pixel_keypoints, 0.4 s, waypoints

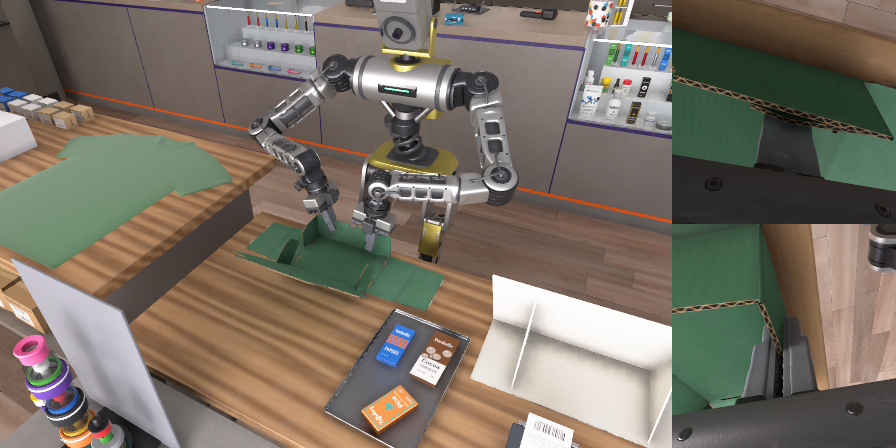R -8 5 1428, 34 84 41, 49 -54 68, 3. L 96 61 1361, -8 77 64, 87 37 -33, 0. Base. Camera 892, -4 -81 -58

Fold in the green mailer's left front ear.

R482448500495503502497499498 L537465451534520454528516454 B500500500
